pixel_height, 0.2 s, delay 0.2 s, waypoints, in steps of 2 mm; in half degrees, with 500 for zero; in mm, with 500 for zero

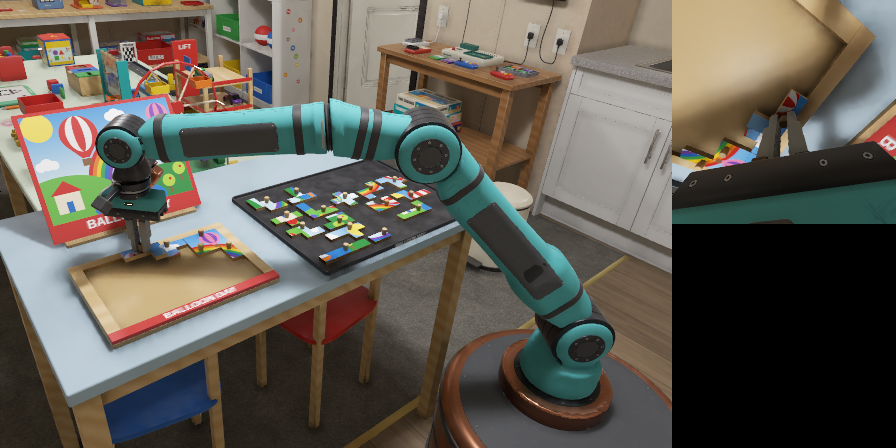R -364 595 897, 0 100 0, -99 0 11, 11. Camera 1422, 3 50 86, 100 -6 0

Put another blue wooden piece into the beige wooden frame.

R141248407500499499489
